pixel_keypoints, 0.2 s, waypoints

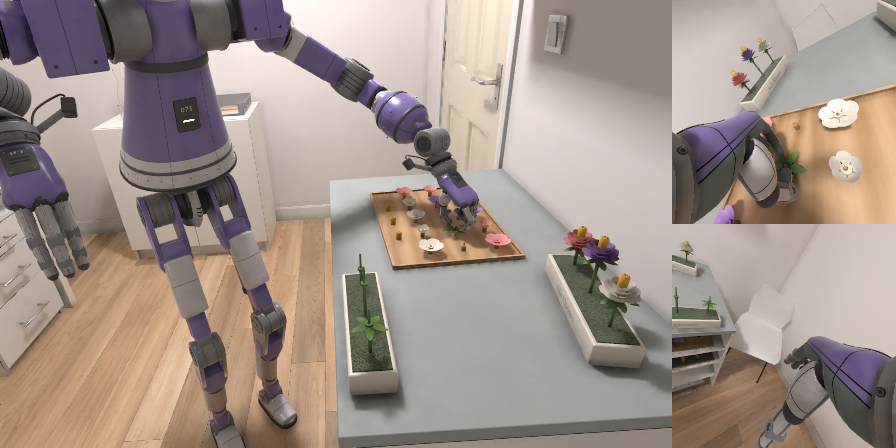R -359 29 566, 6 88 47, 61 34 -72, 96, tips 15 -12 123, 21 106 124, 4 106 125, -13 107 122. L 297 11 1043, 6 88 47, -57 -35 74, 12, tips 18 -28 107, 18 -66 108, 6 -43 74, -10 -40 66. Base. Camera 542, -6 -88 -47

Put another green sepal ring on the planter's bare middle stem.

R199405500 L621442504614506501621511506t500501500i500500500m500500499r500500500 B500500500
